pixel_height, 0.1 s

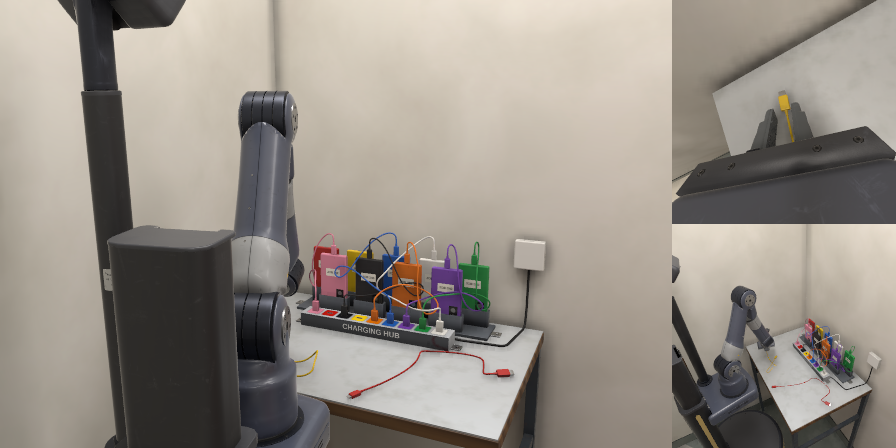R -225 550 1303, -52 74 42, 63 0 78, 23. Base. Camera 590, 0 22 97, 100 1 0

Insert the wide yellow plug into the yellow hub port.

R234338022500500500500 B500500500
